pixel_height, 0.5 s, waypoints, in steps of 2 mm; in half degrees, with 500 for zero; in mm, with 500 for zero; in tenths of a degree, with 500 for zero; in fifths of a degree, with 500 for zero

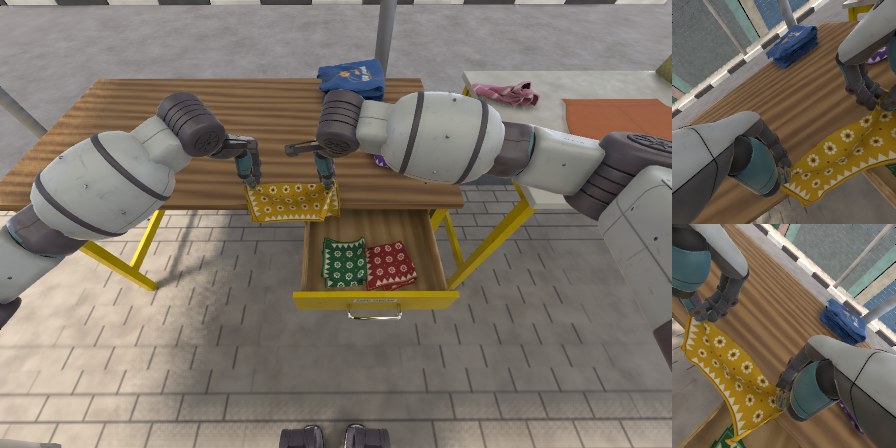R -22 522 489, 6 99 -13, -22 14 97, 0, tips 24 51 151, 31 70 155, 6 67 153. L -225 520 489, 0 99 -12, -6 -12 -99, 0, tips 22 -54 150, 29 -70 154, 6 -65 152. Base. Head 0 56. Camera 1408, 0 83 56, 100 0 0

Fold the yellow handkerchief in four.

R327171432486500500500t501521491i499483493m501496497 L257171433486500500500t502482492i500515494m500504498 B500500500
